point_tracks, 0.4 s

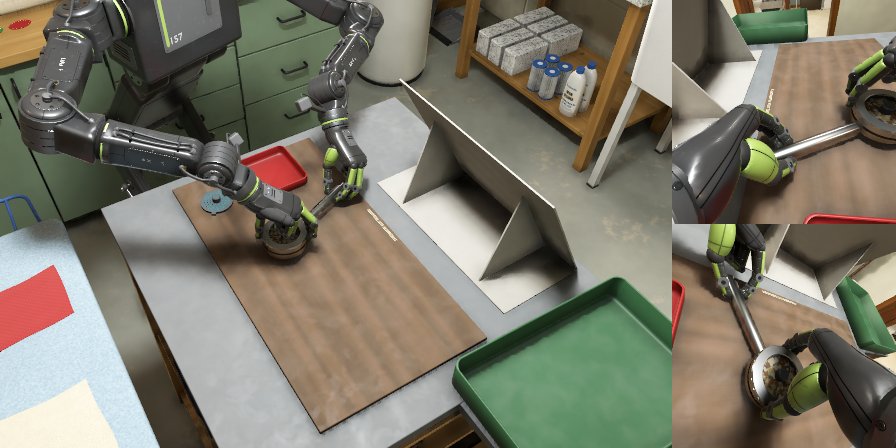R -103 17 1279, 0 69 73, 100 -1 1, 84, tips 15 -3 125, 23 97 126, 5 96 125, -10 42 56, -22 42 51. L -4 -69 1387, -30 88 37, -79 -45 42, 16, tips 15 -32 124, 23 -62 124, 5 -64 125, -10 -43 56, -22 -42 51. Base. Camera 1001, 0 -68 -73
0: (279.4, 187.8, 1.192)
1: (257.0, 232.0, 1.279)
2: (309.3, 231.2, 1.280)
3: (0.015, -0.003, 0.125)
4: (0.023, 0.097, 0.126)
5: (0.005, 0.096, 0.125)
6: (-0.010, 0.042, 0.056)
7: (-0.022, 0.042, 0.051)
10: (350.5, 139.9, 1.343)
11: (326.7, 187.8, 1.394)
12: (339.8, 194.9, 1.379)
13: (0.015, -0.032, 0.124)
14: (0.023, -0.062, 0.124)
15: (0.005, -0.064, 0.125)
16: (-0.010, -0.043, 0.056)
17: (-0.022, -0.042, 0.051)
base: (0.000, 0.000, 0.000)

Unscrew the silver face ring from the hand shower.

0: (279.4, 188.9, 1.192)
1: (263.7, 241.8, 1.262)
2: (301.5, 222.7, 1.298)
3: (0.017, 0.040, 0.124)
4: (0.023, 0.076, 0.128)
5: (0.006, 0.074, 0.123)
7: (-0.021, 0.042, 0.051)
10: (350.3, 140.3, 1.343)
11: (329.3, 189.6, 1.391)
12: (336.9, 193.8, 1.382)
13: (0.015, -0.061, 0.112)
14: (0.021, -0.049, 0.120)
15: (0.005, -0.047, 0.117)
